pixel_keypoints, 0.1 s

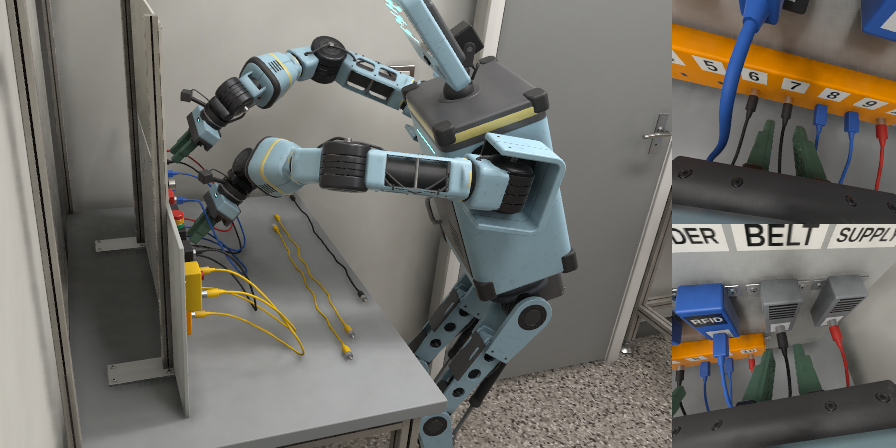R -394 -173 1679, -73 63 27, -30 -65 70, 23. L -328 26 1574, -66 74 12, -34 -44 83, 23. Base. Camera 848, 7 -89 -44

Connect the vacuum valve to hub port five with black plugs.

R380339498348395499346380499 L408445505373497503377509504
